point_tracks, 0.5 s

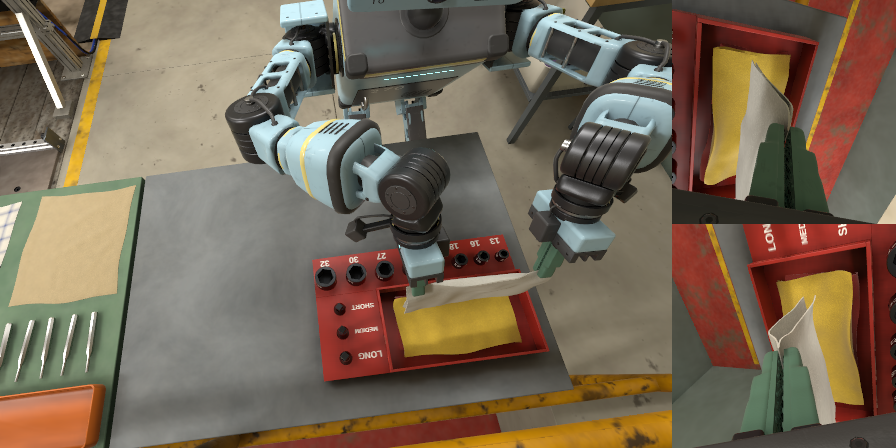R 134 103 558, 18 73 66, -9 -65 75, 3. L 344 73 557, 5 76 65, 9 64 -76, 3. Base. Camera 775, -6 -41 -91
0: (414.6, 233.3, 0.479)
1: (417.9, 290.6, 0.549)
2: (414.2, 279.8, 0.566)
10: (572.9, 209.9, 0.479)
11: (547.1, 272.2, 0.548)
12: (539.4, 261.9, 0.566)
base: (0.000, 0.000, 0.000)

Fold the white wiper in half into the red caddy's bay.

0: (422.3, 272.7, 0.471)
1: (426.4, 331.3, 0.532)
2: (422.7, 321.0, 0.549)
10: (582.4, 249.1, 0.470)
11: (560.2, 313.5, 0.529)
12: (550.4, 301.1, 0.550)
